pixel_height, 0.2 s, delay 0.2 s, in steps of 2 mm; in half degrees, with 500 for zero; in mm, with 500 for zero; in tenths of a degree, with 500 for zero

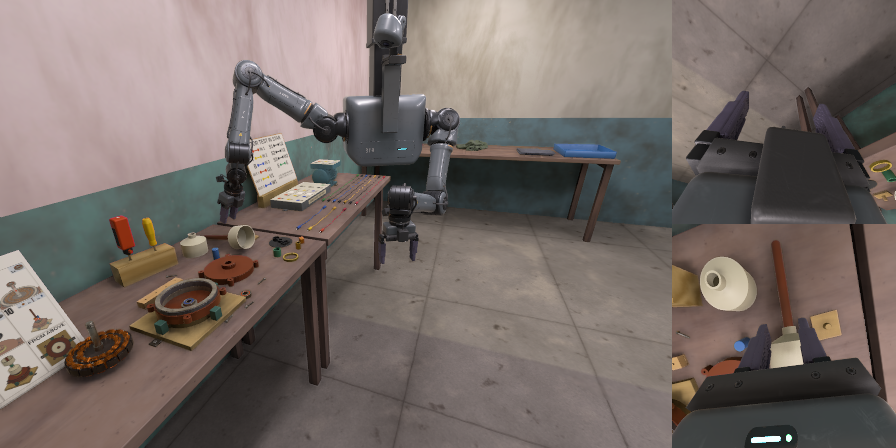R -451 444 1180, -35 92 18, 47 0 89, 40. L 190 500 913, 0 100 0, -99 0 -15, 94. Base. Camera 1374, -1 38 93, 100 3 0

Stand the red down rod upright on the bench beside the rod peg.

R221221452483500469500 L396257437500500500500 B500500500
